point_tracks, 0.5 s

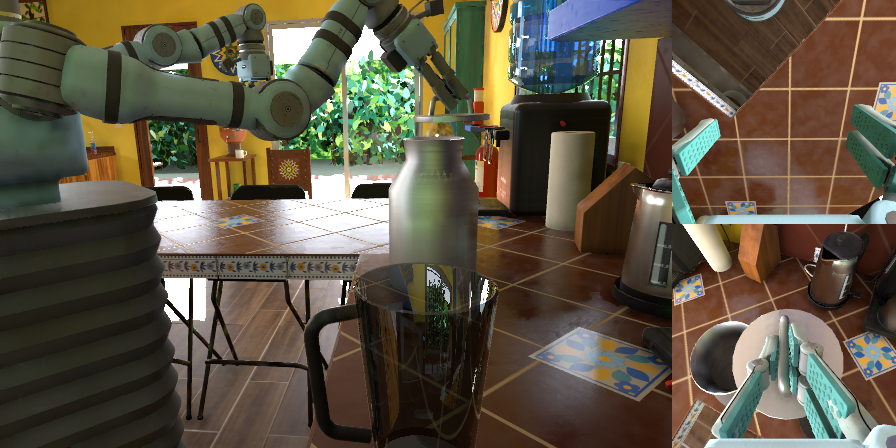R 200 -227 858, 68 60 41, 29 30 -91, 9. L -198 -268 1229, 4 97 23, -61 -16 78, 120. Camera 1289, -4 -97 -23
0: (406.3, 41.9, 0.808)
1: (445.0, 93.0, 0.871)
2: (453.2, 94.1, 0.845)
10: (252.4, 66.1, 1.201)
11: (243.1, 116.3, 1.284)
12: (270.2, 116.0, 1.175)

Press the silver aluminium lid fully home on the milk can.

0: (401.2, 45.5, 0.843)
1: (439.9, 94.7, 0.902)
2: (445.2, 95.4, 0.883)
10: (252.3, 66.0, 1.201)
11: (242.9, 116.2, 1.283)
12: (270.0, 115.9, 1.175)
